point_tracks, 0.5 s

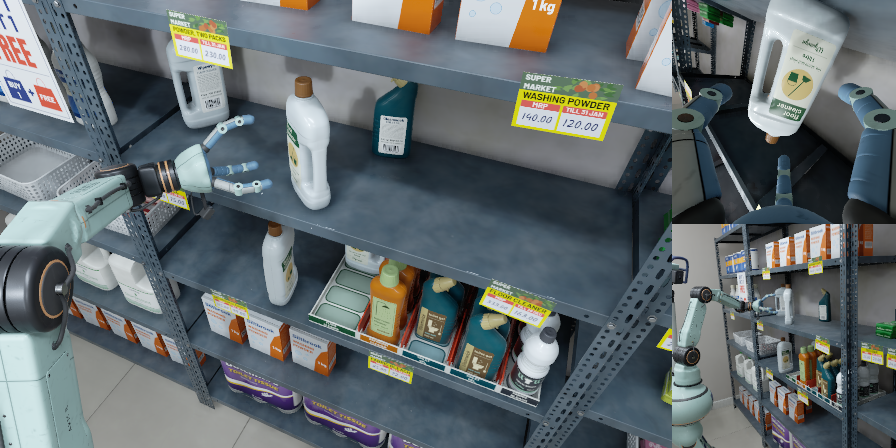R -158 -130 947, 93 -25 26, -35 -78 52, 129, tips 0 -71 147, 63 37 146, -63 37 146. Base. Camera 1071, 0 -72 -69
0: (192.2, 170.1, 0.916)
1: (264.6, 184.2, 0.908)
2: (244.4, 130.7, 0.986)
3: (0.000, -0.071, 0.147)
4: (0.063, 0.037, 0.146)
5: (-0.063, 0.037, 0.146)
base: (0.000, 0.000, 0.000)

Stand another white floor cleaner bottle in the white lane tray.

0: (194.8, 160.2, 0.923)
1: (265.7, 169.4, 0.903)
2: (248.1, 128.0, 1.003)
3: (0.000, -0.072, 0.147)
4: (0.064, 0.037, 0.146)
5: (-0.063, 0.037, 0.147)
